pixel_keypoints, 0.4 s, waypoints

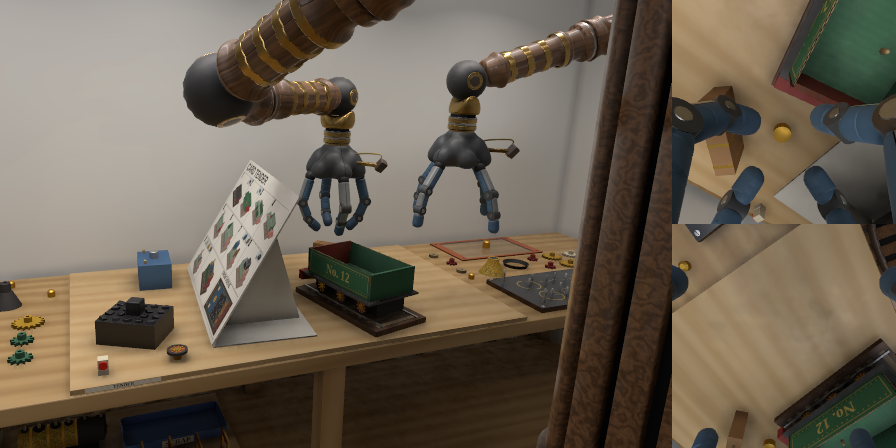R 256 -22 1257, -4 97 25, -79 12 -60, 195, tips 0 -107 179, 107 0 179, 0 107 179, -107 0 179. L -6 -2 1312, -4 97 24, 30 25 -92, 62, tips 0 43 178, 39 0 178, 0 -39 178, -39 0 178. Base. Camera 479, 5 -97 -25

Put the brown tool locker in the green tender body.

R621402500646476499582492502t500500500i500500500m500500500r500500500 L501418565506498565491485563t500499501i503500501m500497501r497500501 B500500500
